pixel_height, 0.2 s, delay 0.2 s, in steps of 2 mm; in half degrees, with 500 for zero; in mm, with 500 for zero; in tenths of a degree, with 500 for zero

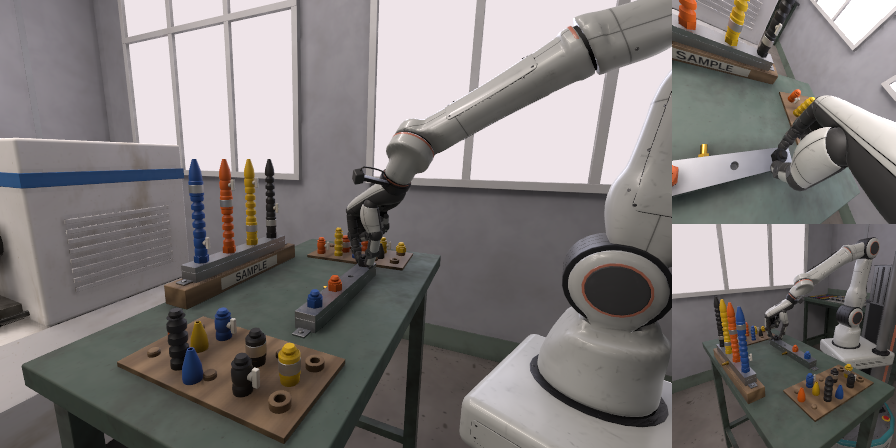R 69 234 754, 0 100 1, -45 -1 89, 9, tips 21 45 176, 22 87 178, 10 63 90, -14 59 80, -31 59 73. Base. Camera 1108, 0 20 98, 100 -1 0

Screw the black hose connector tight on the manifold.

R363257436500500500501t484502500i516498500m500500505r500499505l501499504 B500500500
